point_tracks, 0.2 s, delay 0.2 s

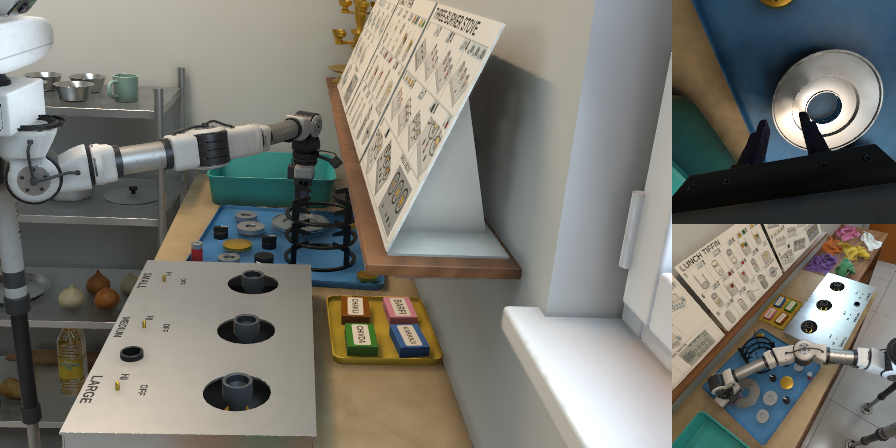R -88 -48 1992, -6 94 34, -5 34 -94, 42. Base. Camera 667, 5 -94 -33
0: (304.3, 162.1, 1.951)
1: (303.4, 201.7, 2.021)
2: (301.3, 208.9, 1.963)
base: (0.000, 0.000, 0.000)

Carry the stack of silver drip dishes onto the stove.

0: (304.1, 167.6, 1.956)
1: (302.6, 209.3, 2.007)
2: (301.9, 211.9, 1.986)
